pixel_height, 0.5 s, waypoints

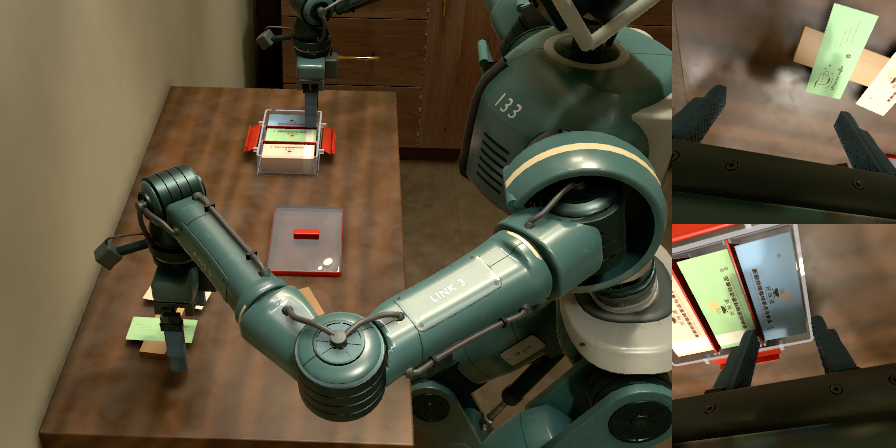R -33 795 1406, 0 100 0, 2 0 100, 54. L -179 786 824, 0 100 0, 6 0 100, 110. Base. Camera 849, 1 60 80, 100 -1 0

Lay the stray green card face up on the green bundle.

R312103091477501501503 L161314064500500500455 B500500500
